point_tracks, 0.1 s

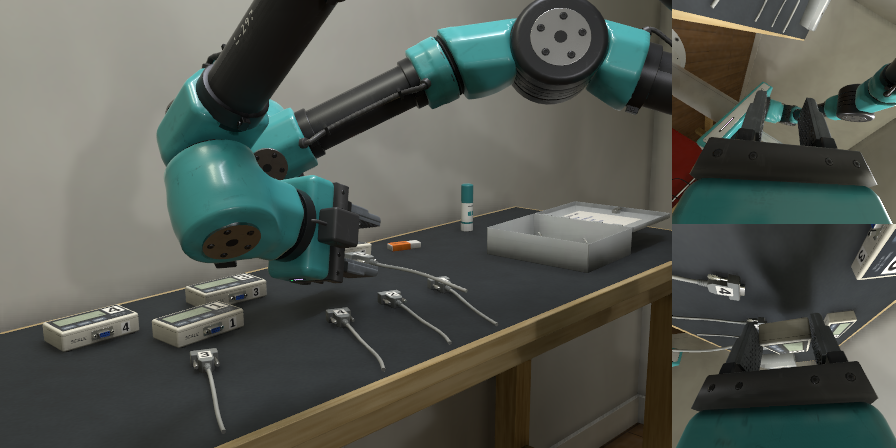R -43 37 1137, 30 82 49, -72 -14 68, 59. L 23 22 815, 64 20 74, 7 -98 21, 41. Camera 369, -2 -98 -21
0: (277.3, 177.6, 1.079)
1: (324.9, 253.1, 1.110)
2: (286.4, 244.3, 1.164)
10: (275.4, 220.7, 0.726)
11: (358.6, 215.9, 0.821)
12: (355.1, 274.0, 0.808)

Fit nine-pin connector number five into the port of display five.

0: (266.8, 208.2, 1.091)
1: (317.6, 275.4, 1.133)
2: (284.6, 267.4, 1.179)
10: (275.2, 220.5, 0.726)
11: (358.5, 215.7, 0.821)
12: (355.0, 273.7, 0.809)
